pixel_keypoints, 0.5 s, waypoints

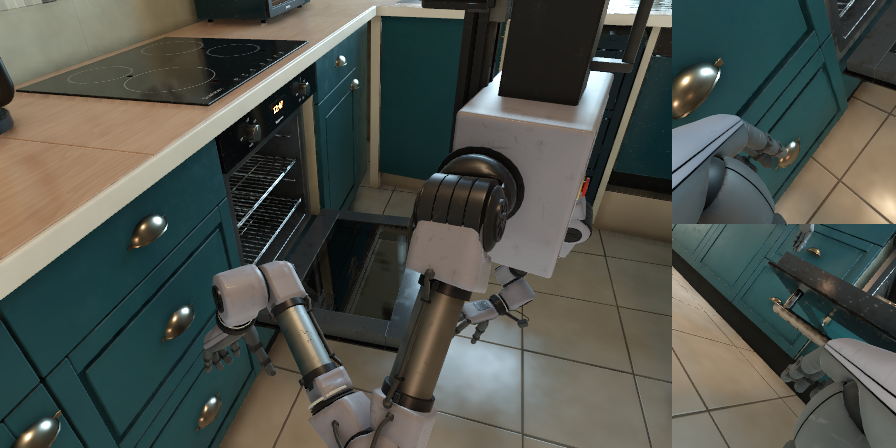R 376 346 1346, -45 81 39, -86 -26 -45, 96, tips 15 -13 123, 26 106 124, 5 106 126, -16 106 122, -40 102 103. L -165 265 851, 30 87 39, 76 4 -65, 96, tips 15 12 123, 26 -105 124, 5 -106 125, -16 -106 122, -40 -102 103. Base. Camera 1219, -4 -83 -56

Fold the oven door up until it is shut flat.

R618626524611672523582664526t500500500i500500500m500500500r500500500l500500500 L389631501433716501395694501 B500500500
